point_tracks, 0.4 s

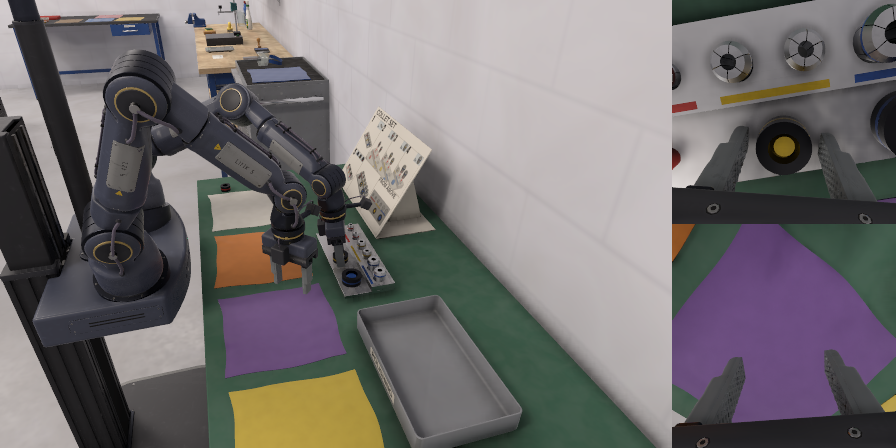R -96 128 1018, 1 86 52, 88 24 -42, 64. L 12 84 1249, 14 85 51, 2 51 -86, 57. Base. Camera 1596, 0 -86 -51
0: (287.9, 235.2, 0.956)
1: (275.4, 275.7, 1.035)
2: (307.5, 287.0, 1.000)
10: (333.0, 216.2, 1.188)
11: (339.7, 262.6, 1.216)
12: (338.9, 246.4, 1.282)
base: (0.000, 0.000, 0.000)

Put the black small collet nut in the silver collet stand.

0: (287.9, 235.1, 0.956)
1: (275.4, 275.6, 1.035)
2: (307.5, 287.0, 1.000)
10: (332.9, 212.8, 1.182)
11: (339.6, 259.5, 1.210)
12: (338.8, 243.4, 1.276)
